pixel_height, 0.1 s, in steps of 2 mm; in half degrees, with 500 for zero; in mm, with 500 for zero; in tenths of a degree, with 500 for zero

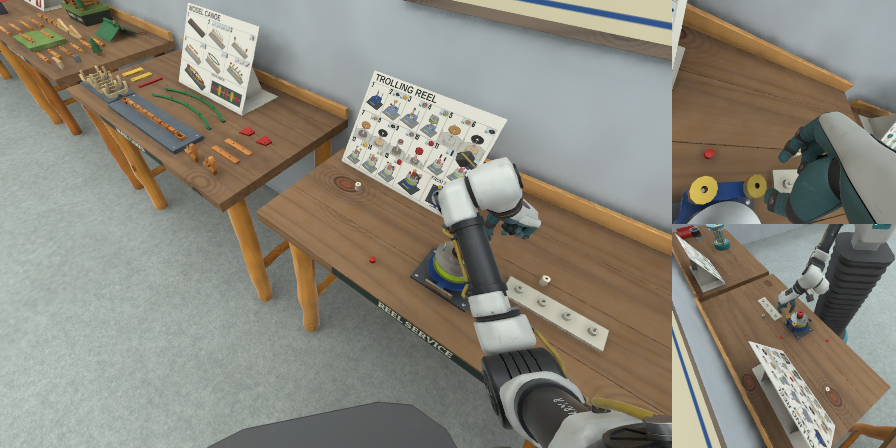R 359 556 451, 0 100 0, 94 0 34, 19, tips 15 23 124, 16 70 125, 7 44 68, -10 41 59, -22 40 54. Base. Camera 1554, 0 76 65, 100 0 0

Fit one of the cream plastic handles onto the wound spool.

R514239494500496500499t500501500i500500500m499500505r500500504l501499503 B500500500
